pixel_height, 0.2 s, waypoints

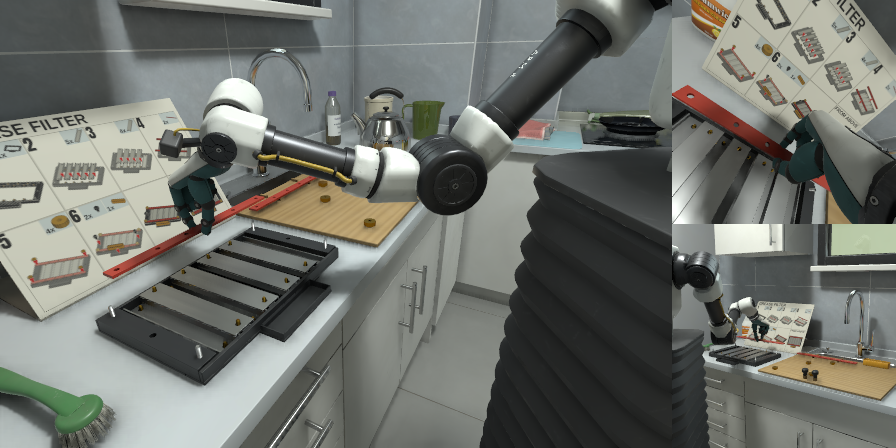R -243 273 585, 0 100 0, -88 0 48, 7, tips 15 32 124, 15 63 125, 7 45 63, -10 43 56, -22 42 51. Base. Camera 359, -1 43 91, 100 2 0

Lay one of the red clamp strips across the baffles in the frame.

R189231086500499501493t502520493i503481493m500500500r500500500l500500500 B500500500
